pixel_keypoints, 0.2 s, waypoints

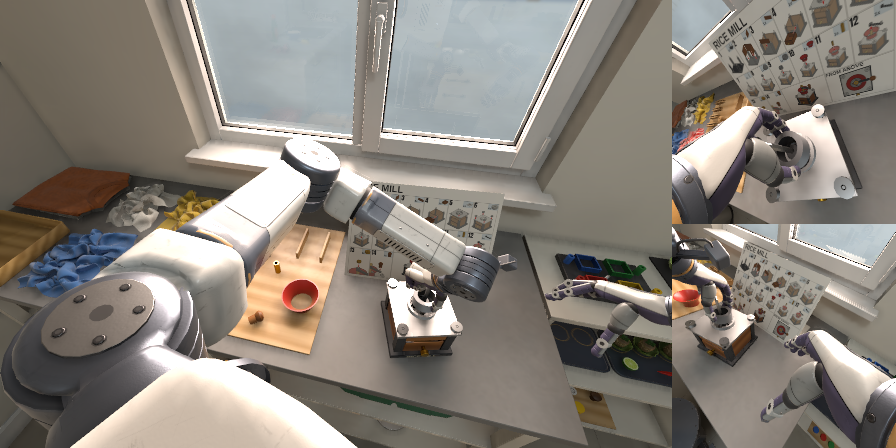R 469 191 567, -43 70 57, -17 -68 71, 96, tips 15 -12 123, 21 106 124, 4 106 125, -13 107 122, -28 104 102. L 213 168 681, 3 78 63, 29 60 -75, 52, tips 15 -12 124, 25 -80 125, 7 -80 126, -10 -43 56, -22 -42 51. Base. Camera 753, 0 -72 -69

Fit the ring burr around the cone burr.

R797590499t500500500i500500500r500500500l500500500 L595550515594619513581592499t501477496i498510499m500513497r500500500l500500500 B500500500
